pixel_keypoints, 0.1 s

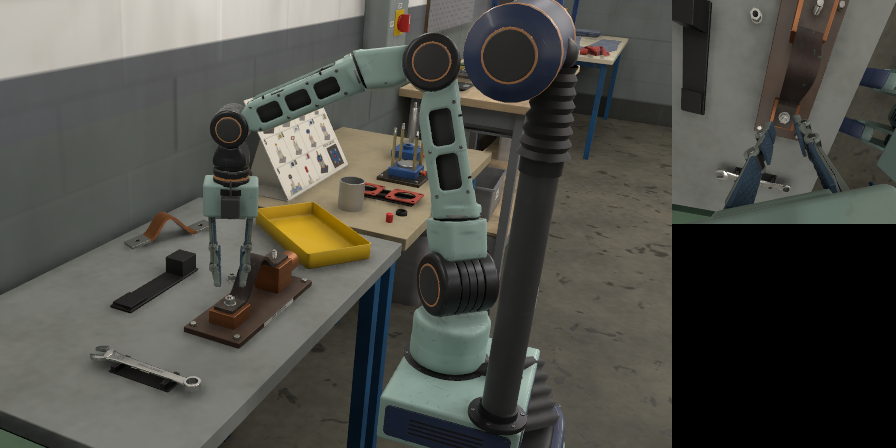R -196 92 1350, -6 93 36, 99 2 12, 32. Base. Camera 704, 7 -93 -37

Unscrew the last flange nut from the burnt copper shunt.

R395488502380577502408578502
